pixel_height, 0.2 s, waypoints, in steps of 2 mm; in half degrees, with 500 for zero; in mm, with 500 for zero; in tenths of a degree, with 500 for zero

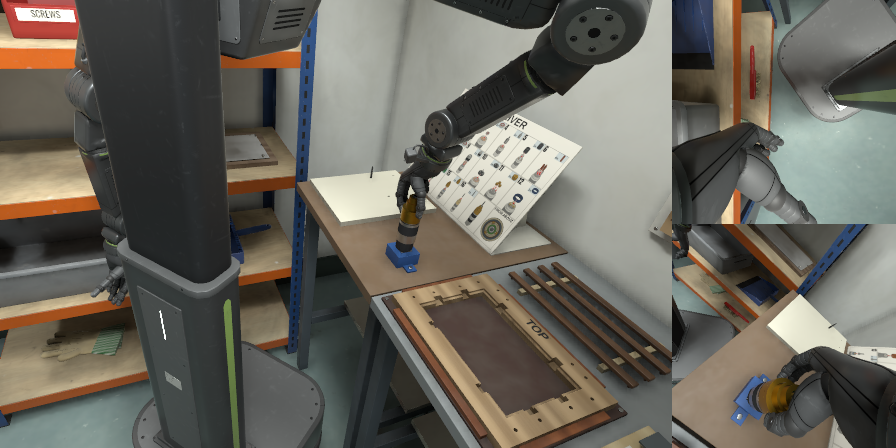R 200 446 751, 10 95 -28, -35 30 89, 38, tips 12 14 104, 20 64 105, 5 65 105, -8 35 47, -18 35 43. L -480 750 744, -36 58 -73, -12 -81 -58, 81, tips 13 10 103, 18 -89 104, 3 -90 105, -11 -90 102, -24 -88 86. Base. Camera 1375, 5 55 83, 100 -9 0

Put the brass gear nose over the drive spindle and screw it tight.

R411209464500621499486t502512499i499494499m500493499r500500499l500500500 L106296312500500500500t500500500i500500500m500500500l500500500 B500500500
